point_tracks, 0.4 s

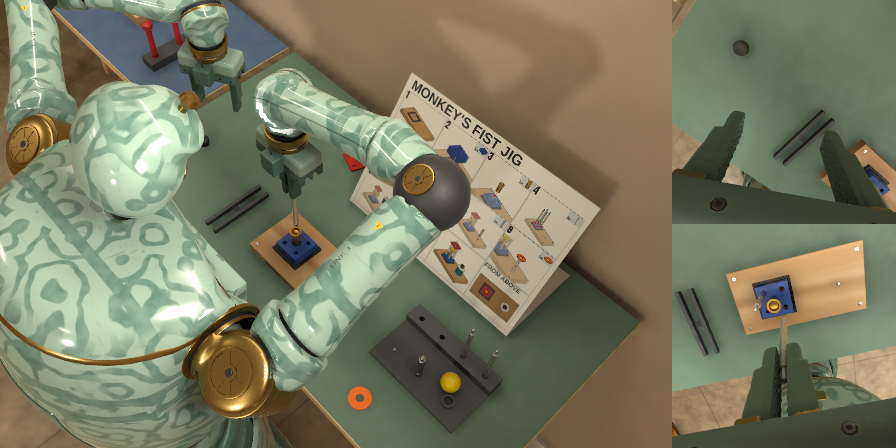R -74 -60 1156, 0 58 82, 68 60 -42, 7. L -227 -240 1325, -1 56 83, 95 27 -17, 66. Base. Camera 1158, 1 -56 -83
0: (286.8, 139.0, 1.058)
1: (285.7, 182.5, 1.162)
2: (296.0, 191.7, 1.150)
10: (208.8, 50.9, 1.225)
11: (238.2, 103.9, 1.317)
12: (197.4, 93.3, 1.332)
base: (0.000, 0.000, 0.000)

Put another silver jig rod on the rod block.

0: (275.6, 154.1, 1.111)
1: (276.2, 195.1, 1.213)
2: (283.5, 201.8, 1.205)
10: (209.0, 51.0, 1.225)
11: (238.5, 104.0, 1.317)
12: (197.7, 93.5, 1.332)
